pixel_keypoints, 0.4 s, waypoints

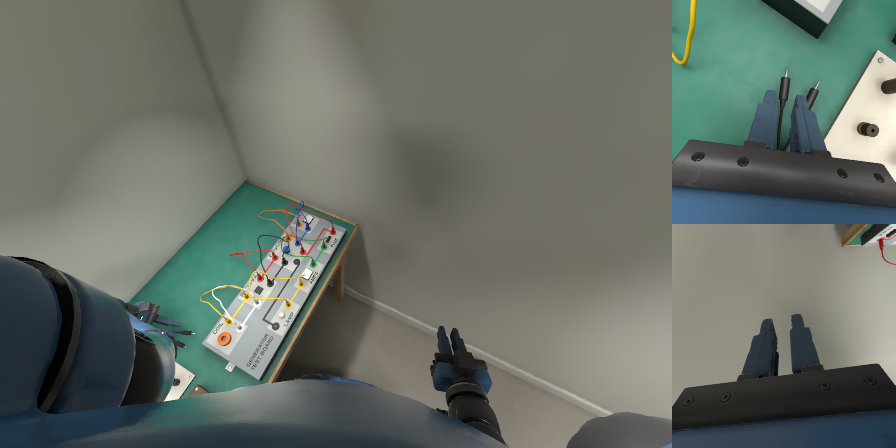R 253 251 611, 14 -43 89, -99 -13 9, 18. L -506 326 839, 55 51 66, -7 82 -57, 19. Base. Camera 919, 0 -57 -82

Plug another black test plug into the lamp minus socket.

R626740500 L308646530344669525350650524 B500500500
